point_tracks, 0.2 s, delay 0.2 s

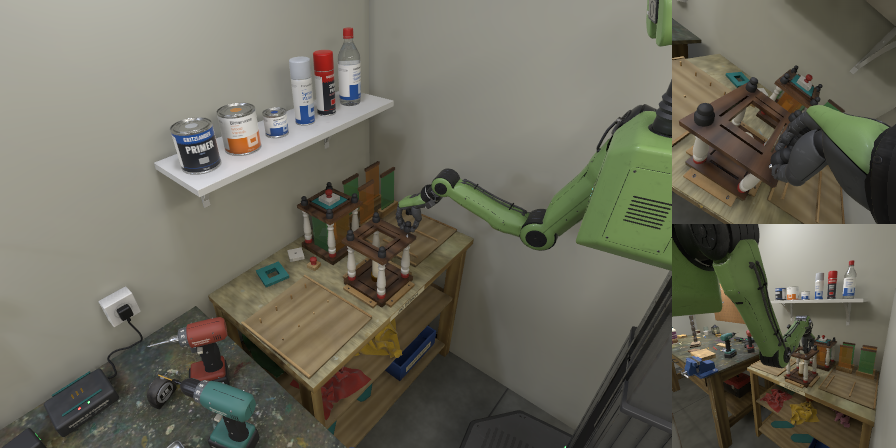R 238 8 1373, 2 82 57, -76 -35 54, 19, tips 15 28 124, 24 61 126, 6 62 126, -10 38 59. Base. Camera 1067, -5 -81 -58
0: (409.6, 194.4, 1.305)
1: (411.7, 227.5, 1.363)
2: (401.7, 223.4, 1.384)
3: (0.015, 0.028, 0.124)
4: (0.024, 0.061, 0.126)
5: (0.006, 0.062, 0.126)
6: (-0.010, 0.038, 0.059)
base: (0.000, 0.000, 0.000)

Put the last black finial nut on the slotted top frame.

0: (409.8, 195.9, 1.308)
1: (409.8, 228.3, 1.369)
2: (403.6, 225.7, 1.382)
3: (0.016, 0.038, 0.121)
4: (0.023, 0.057, 0.124)
5: (0.006, 0.057, 0.124)
